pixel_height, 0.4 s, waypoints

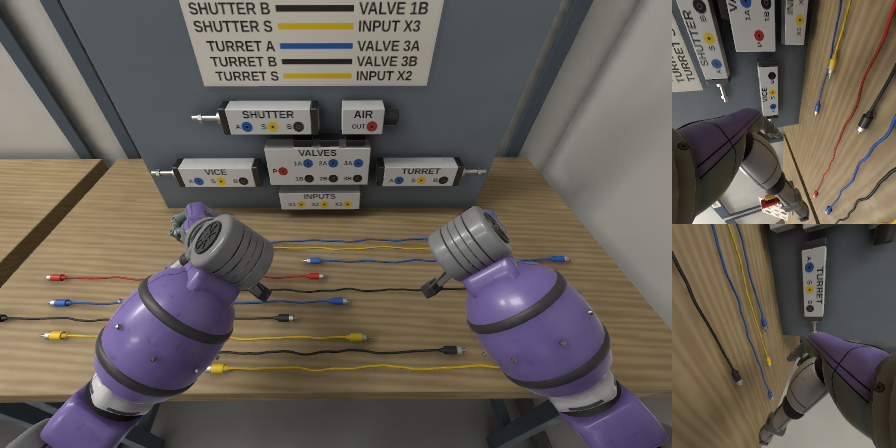R 287 414 336, 75 66 -1, -5 7 100, 72, tips 15 -12 123, 15 106 124, 6 43 75, -10 40 66. L -269 388 333, -83 56 2, -1 1 -100, 72, tips 15 12 123, 15 -106 124, 6 -43 75, -10 -40 66. Base. Head 0 45. Camera 527, 0 70 71, 100 0 0

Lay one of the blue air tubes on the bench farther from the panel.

R485246140510500486499t500500500i500500500m500500501r500500500 L175248139500500500499t500500500i500500500m500500501r500500500 B500500500
